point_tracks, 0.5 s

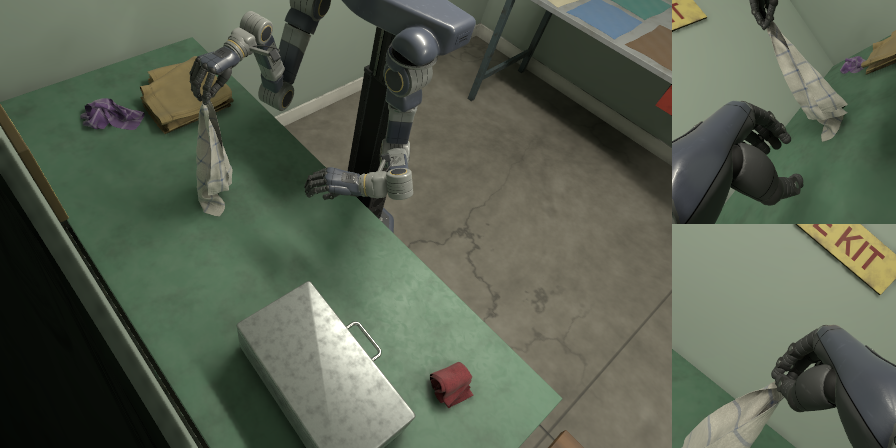R -334 -323 1249, -43 84 33, -40 15 -90, 0, tips 16 50 120, 23 55 124, 3 56 124, -13 52 122, -28 54 110. L -48 -92 1355, -62 38 68, 76 49 43, 40, tips 15 -20 124, 21 -74 125, 4 -75 125, -13 -75 121, -27 -77 109. Base. Camera 2041, 10 -59 -80
0: (221.9, 53.3, 1.210)
1: (208.0, 98.1, 1.258)
2: (203.0, 97.5, 1.240)
3: (0.016, 0.050, 0.120)
4: (0.023, 0.055, 0.124)
5: (0.003, 0.056, 0.124)
6: (-0.013, 0.052, 0.122)
7: (-0.028, 0.054, 0.110)
10: (345.2, 170.6, 1.273)
11: (326.1, 195.5, 1.368)
12: (309.5, 184.5, 1.343)
13: (0.015, -0.020, 0.124)
14: (0.021, -0.074, 0.125)
15: (0.004, -0.075, 0.125)
16: (-0.013, -0.075, 0.121)
17: (-0.027, -0.077, 0.109)
base: (0.000, 0.000, 0.000)

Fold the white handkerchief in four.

0: (213.9, 59.1, 1.257)
1: (202.1, 102.1, 1.309)
2: (197.1, 101.8, 1.291)
3: (0.019, 0.065, 0.112)
4: (0.020, 0.042, 0.119)
5: (0.004, 0.049, 0.121)
10: (339.4, 166.6, 1.281)
11: (321.7, 192.3, 1.376)
12: (304.7, 182.1, 1.351)
14: (0.021, -0.075, 0.125)
16: (-0.013, -0.076, 0.121)
17: (-0.027, -0.078, 0.109)
